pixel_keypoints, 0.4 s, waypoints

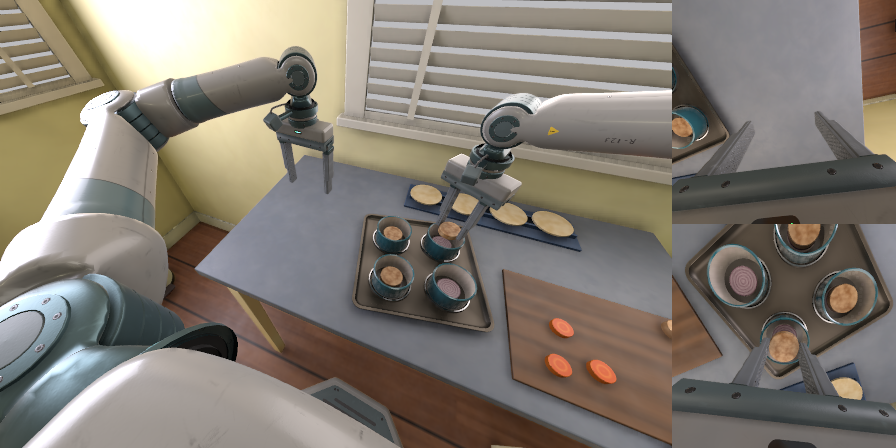R 287 7 557, 0 68 73, -58 -60 56, 48. L -72 -115 618, 1 68 73, -89 -33 31, 103. Base. Camera 502, 0 -68 -73

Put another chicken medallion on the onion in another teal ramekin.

R628462547619526544599504535 B500500500
